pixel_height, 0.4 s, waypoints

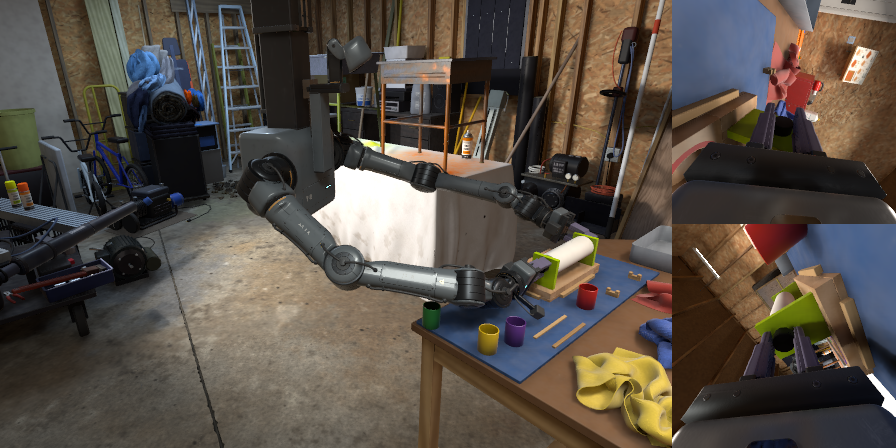R 514 519 1006, 81 0 59, -22 93 30, 29. L 725 520 1162, 57 28 -77, 16 -96 -22, 27. Base. Camera 613, -1 35 94, 100 4 0

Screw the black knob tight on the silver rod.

R539267094506500504510 L587241093499500498513 B500500500
